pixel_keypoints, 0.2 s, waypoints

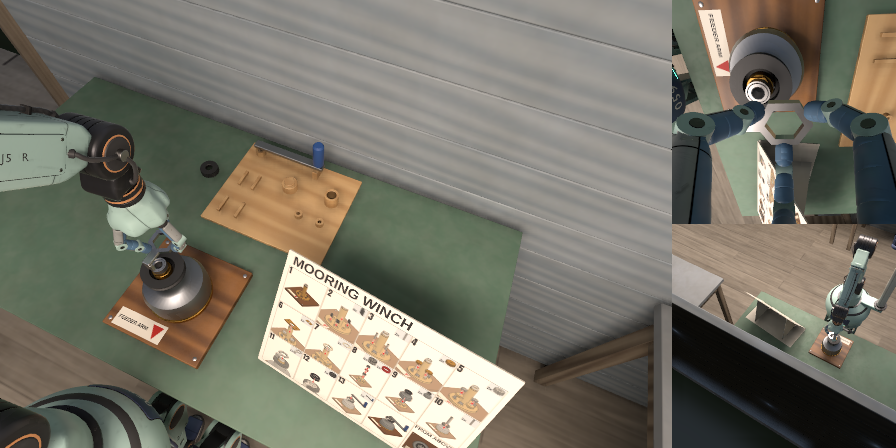R -321 28 711, -3 51 86, 82 -48 31, 41, tips 0 -28 147, 25 14 146, -25 15 147. Base. Camera 867, 4 -51 -86

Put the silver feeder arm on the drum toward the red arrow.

R288490498304551500328532494t500511496i486492495m514491494 B500500500
